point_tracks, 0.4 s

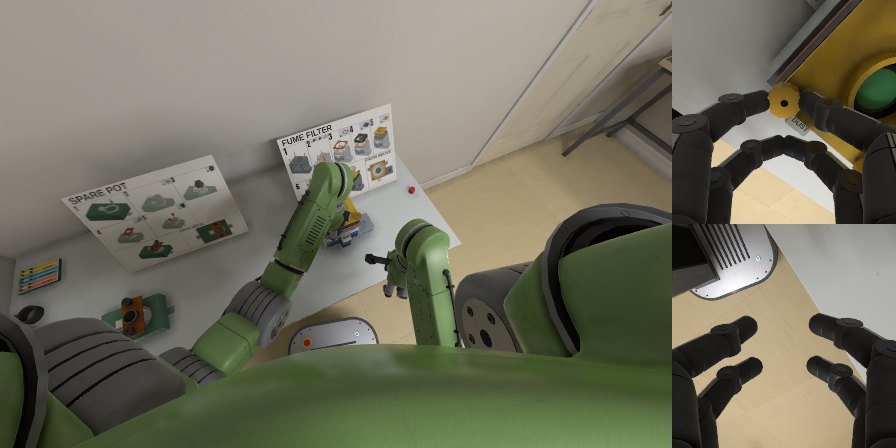R 156 149 681, 0 44 90, 16 -88 44, 37, tips 18 -27 146, 18 26 147, -18 26 146, -18 -26 146. L -8 18 775, 0 45 89, 41 -81 41, 17, tips 20 16 145, 18 -17 146, -18 -4 142, -18 5 142. Base. Camera 859, 0 -45 -89
0: (403.2, 264.5, 0.573)
1: (391.7, 288.0, 0.668)
2: (393.0, 267.5, 0.693)
3: (0.018, -0.027, 0.146)
4: (0.018, 0.026, 0.147)
5: (-0.018, 0.026, 0.146)
6: (-0.018, -0.026, 0.146)
10: (331.9, 209.5, 0.668)
11: (334.9, 223.9, 0.782)
12: (329.9, 233.7, 0.767)
13: (0.020, 0.016, 0.145)
14: (0.018, -0.017, 0.146)
15: (-0.018, -0.004, 0.142)
16: (-0.018, 0.005, 0.142)
base: (0.000, 0.000, 0.000)

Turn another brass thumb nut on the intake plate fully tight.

0: (403.0, 264.5, 0.573)
1: (391.6, 288.0, 0.668)
2: (392.9, 267.4, 0.693)
3: (0.018, -0.027, 0.147)
5: (-0.018, 0.025, 0.146)
6: (-0.018, -0.025, 0.147)
10: (331.3, 210.5, 0.666)
11: (333.8, 227.0, 0.777)
12: (329.9, 232.5, 0.769)
13: (0.018, -0.020, 0.123)
14: (0.018, 0.032, 0.110)
15: (-0.018, 0.033, 0.111)
16: (-0.018, -0.033, 0.112)
